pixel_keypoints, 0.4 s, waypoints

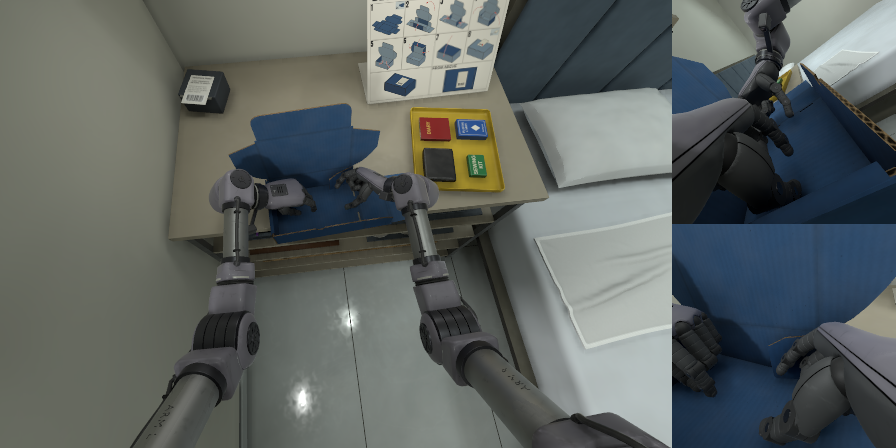R 23 -85 830, -68 43 59, -34 -90 27, 34, tips 15 11 125, 23 76 125, 5 44 71, -11 40 63, -27 37 58. L -88 -40 822, 32 26 91, -91 37 21, 15, tips 14 -26 124, 22 -69 126, 5 -43 74, -11 -40 66, -27 -38 59. Base. Head -9 69. Camera 1576, 0 -36 -93

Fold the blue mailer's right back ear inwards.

R550420487523473483515445493t500498499i501514500m500500503r500500502l500500502 L448460513460486514477476508t492519501i500499500m500500500r500500499l500500500 B500500500 E501500
